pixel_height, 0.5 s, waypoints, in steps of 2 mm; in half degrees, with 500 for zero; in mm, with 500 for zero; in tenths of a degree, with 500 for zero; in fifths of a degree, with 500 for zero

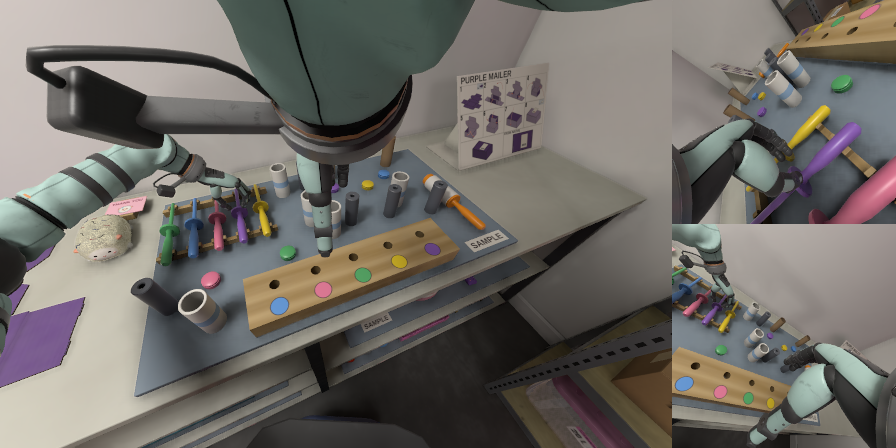R -7 157 168, 1 100 -3, 8 3 100, 81, tips 13 -10 103, 18 89 104, 3 90 105. L -266 402 439, 0 100 0, -93 0 -38, 24, tips 13 -23 104, 18 -57 105, 4 -60 105. Base. Head 3 36. Camera 1302, -1 74 68, 100 1 0

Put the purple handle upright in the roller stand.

R330206572500500500500 L239214433501499501501t500501501i500501501m500501500 E500499
